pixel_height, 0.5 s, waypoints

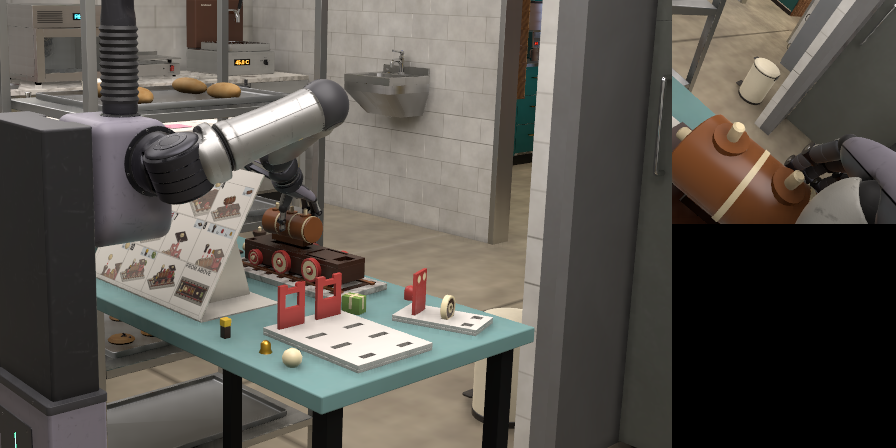R -81 496 2161, -16 97 18, 71 -1 71, 50, tips 13 11 104, 17 73 105, 3 74 105, -11 74 102. Base. Camera 615, 1 22 97, 100 -2 0

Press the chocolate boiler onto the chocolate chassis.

R291226113500499502485t501519497i500487499m500495500r500499500 B500500500
